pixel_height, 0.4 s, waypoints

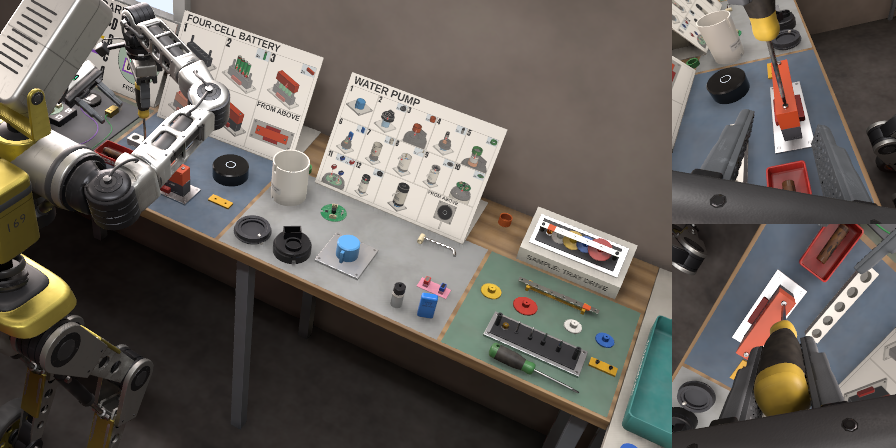R -335 1137 1655, 0 100 0, -37 0 93, 29. L -432 1215 1703, 79 42 -44, -59 37 -72, 50. Base. Camera 1381, 7 67 74, 99 -11 0

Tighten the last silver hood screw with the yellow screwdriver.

R142097243500393500471 L108110166 B500500500
